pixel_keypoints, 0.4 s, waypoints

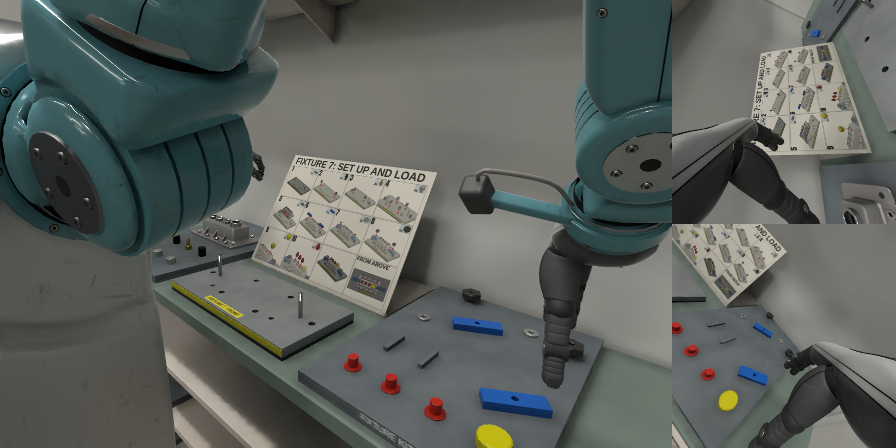R 206 108 363, -4 97 26, 51 -20 84, 96, tips 15 -12 123, 21 106 124, 4 106 125. L -247 -117 957, 10 68 73, -99 6 8, 96, tips 15 12 123, 21 -106 124, 4 -106 125. Base. Camera 355, 4 -97 -25

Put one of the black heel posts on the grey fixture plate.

R743485500715718500719634500 L332343507312420447362422463t500500500i500500500 B500500500
